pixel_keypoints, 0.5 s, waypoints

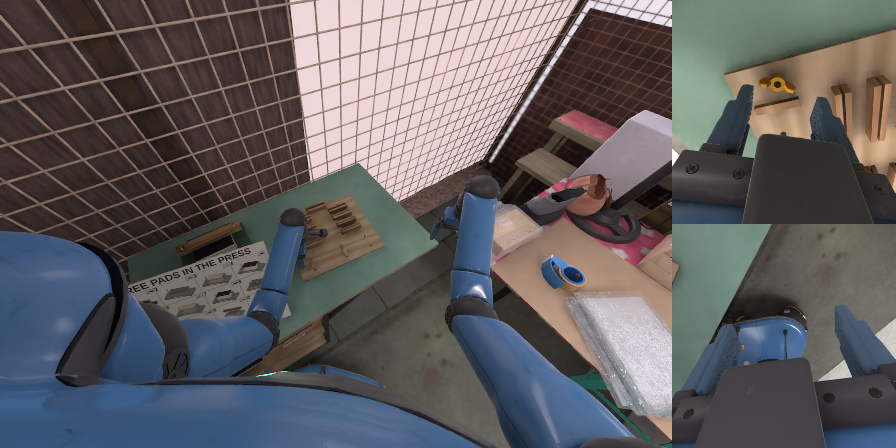R 369 46 806, 0 59 81, 97 19 -14, 94. L -126 121 916, 0 59 80, -1 -80 59, 58. Base. Camera 879, 0 -59 -81

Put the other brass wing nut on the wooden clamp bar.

R626486500 L462532526467543523464570524 B500500500
